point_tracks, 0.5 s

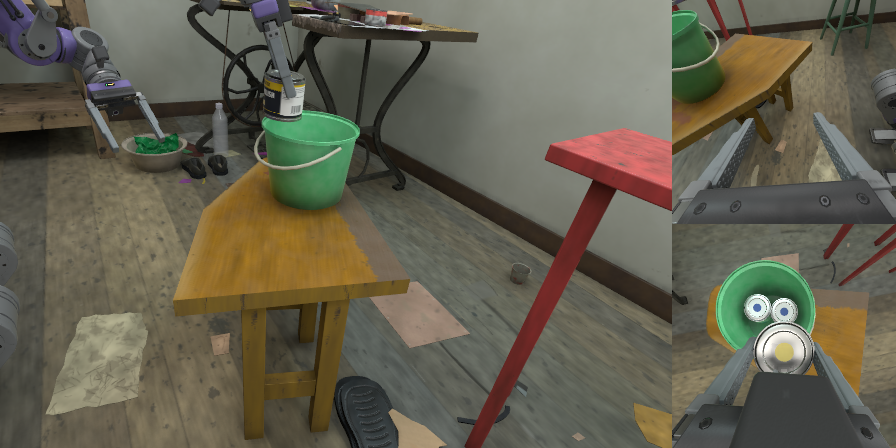R -90 -252 709, 22 77 59, 25 54 -80, 71. L -403 -170 798, 53 83 -15, -72 35 -60, 80. Camera 409, 11 -85 -52
0: (263.2, 10.5, 0.638)
1: (281.6, 77.1, 0.745)
2: (289.2, 90.0, 0.672)
10: (110.5, 93.3, 0.816)
11: (110.4, 145.0, 0.767)
12: (160.9, 134.4, 0.828)

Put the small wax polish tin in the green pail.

0: (270.4, 18.6, 0.684)
1: (287.9, 80.9, 0.787)
2: (293.2, 92.1, 0.721)
10: (110.4, 93.3, 0.816)
11: (110.4, 145.0, 0.767)
12: (160.8, 134.3, 0.828)
